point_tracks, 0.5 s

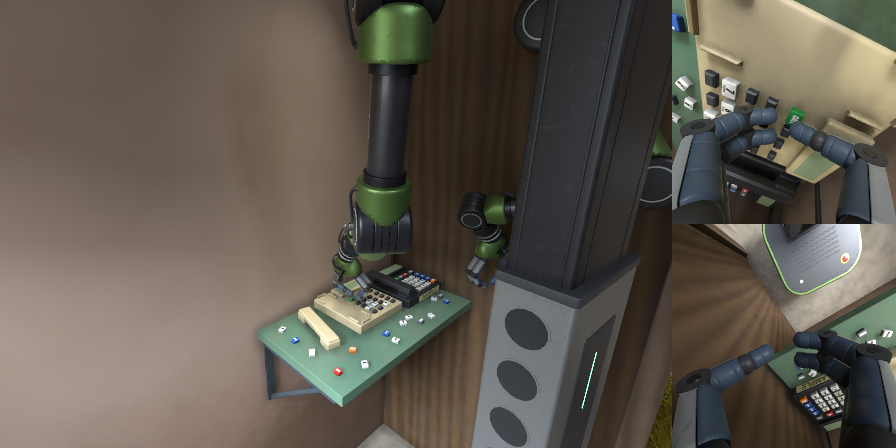R 427 173 991, 1 95 30, -97 8 -25, 18, tips 0 -18 130, 12 17 131, -12 17 130. L 61 229 1098, 24 91 34, -85 3 53, 11, tips 0 14 127, 12 -15 131, -12 -14 130. Base. Camera 1392, 0 -95 -30
0: (491.4, 244.4, 0.955)
1: (491.9, 283.3, 0.996)
2: (480.2, 285.1, 0.986)
3: (0.000, -0.018, 0.130)
4: (0.012, 0.017, 0.131)
5: (-0.012, 0.017, 0.130)
10: (345.6, 263.0, 1.057)
11: (350.2, 295.9, 1.106)
12: (358.9, 296.7, 1.090)
13: (0.000, 0.014, 0.127)
14: (0.012, -0.015, 0.131)
15: (-0.012, -0.014, 0.130)
base: (0.000, 0.000, 0.000)

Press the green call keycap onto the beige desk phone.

0: (491.3, 244.4, 0.956)
1: (491.8, 283.4, 0.996)
2: (480.1, 285.1, 0.987)
3: (0.000, -0.019, 0.130)
5: (-0.012, 0.017, 0.131)
10: (346.0, 261.1, 1.054)
11: (350.2, 294.2, 1.103)
12: (360.1, 295.1, 1.084)
13: (0.000, 0.018, 0.131)
15: (-0.012, -0.015, 0.130)
